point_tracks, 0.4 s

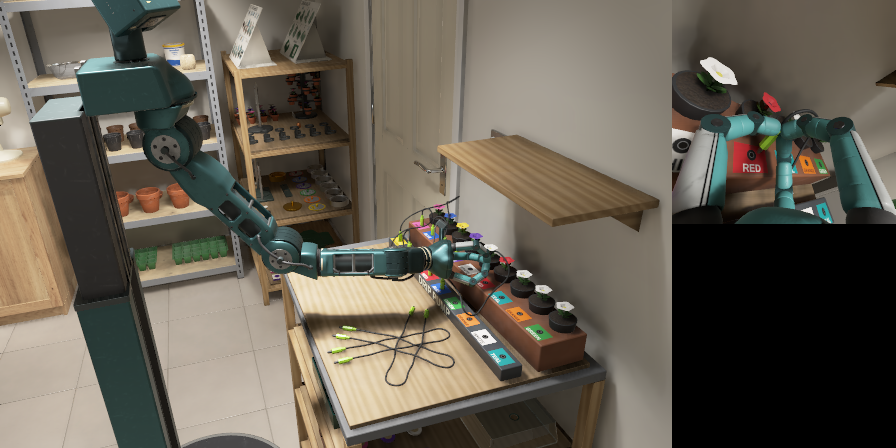R 376 93 1321, 99 6 -11, -12 14 -98, 2, tips 0 -13 137, 4 2 136, -8 5 135. Base. Camera 808, -5 -90 -43
0: (439.5, 257.8, 1.334)
1: (488.8, 260.2, 1.332)
2: (490.3, 262.1, 1.310)
3: (0.000, -0.013, 0.137)
4: (0.004, 0.002, 0.136)
5: (-0.008, 0.005, 0.135)
base: (0.000, 0.000, 0.000)

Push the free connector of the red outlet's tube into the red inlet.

0: (441.0, 263.8, 1.340)
1: (490.2, 266.0, 1.337)
2: (491.5, 267.7, 1.317)
3: (0.000, -0.005, 0.132)
4: (-0.004, -0.002, 0.130)
5: (-0.001, 0.001, 0.130)
